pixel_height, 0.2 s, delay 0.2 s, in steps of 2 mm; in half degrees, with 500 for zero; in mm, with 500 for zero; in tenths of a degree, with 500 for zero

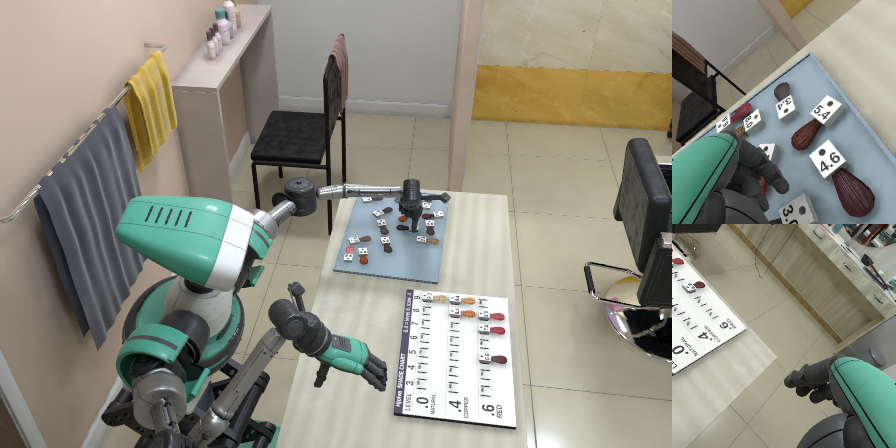R 5 1019 838, 1 100 1, 99 -1 10, 96, tips 15 -12 123, 21 106 124, 4 106 125, -13 107 122, -28 104 102. L 229 1319 1717, 0 100 0, -13 0 -99, 24, tips 15 -19 124, 15 -74 125, 6 -43 74, -10 -40 66, -21 -39 60. Base. Camera 2191, -1 61 79, 100 2 0

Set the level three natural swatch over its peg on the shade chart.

R348378586t500500500 L413225431500500500492t500495500i500506500m500500500l500500499 B500500500
